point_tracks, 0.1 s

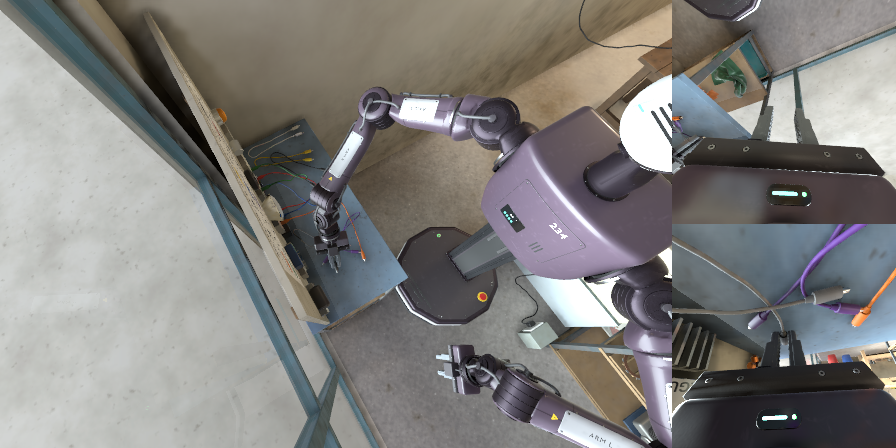R -1 139 1113, 14 79 59, 98 -19 2, 11. L 297 394 888, -25 31 92, 2 95 -32, 30. Base. Camera 1125, -4 -32 -95
0: (329.4, 236.3, 1.042)
1: (330.3, 263.5, 1.113)
2: (339.0, 261.7, 1.114)
10: (468.8, 368.5, 0.778)
11: (442.5, 373.6, 0.880)
12: (440.2, 354.2, 0.896)
base: (0.000, 0.000, 0.000)

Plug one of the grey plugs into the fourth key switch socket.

0: (329.7, 232.4, 1.018)
1: (331.5, 260.3, 1.088)
2: (337.3, 259.3, 1.088)
10: (468.9, 368.4, 0.778)
11: (442.6, 373.5, 0.880)
12: (440.3, 354.1, 0.896)
